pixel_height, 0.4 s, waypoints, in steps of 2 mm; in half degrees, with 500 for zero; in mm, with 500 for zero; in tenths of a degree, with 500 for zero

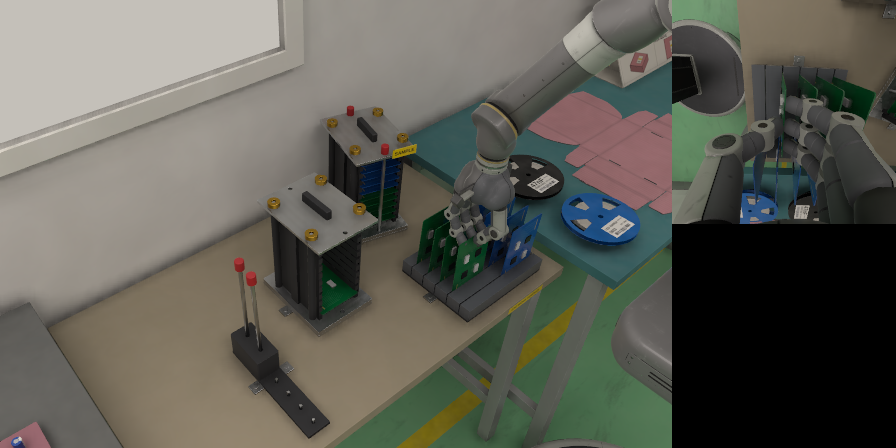R 302 895 995, 0 100 1, -64 -1 77, 0, tips 0 -11 175, 30 8 177, 0 8 177, -30 8 177. Base. Camera 1826, 1 66 75, 100 -1 0

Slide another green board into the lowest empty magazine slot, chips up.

R476228485506485490500t500520489i500489495m500490496r500491496 B500500500
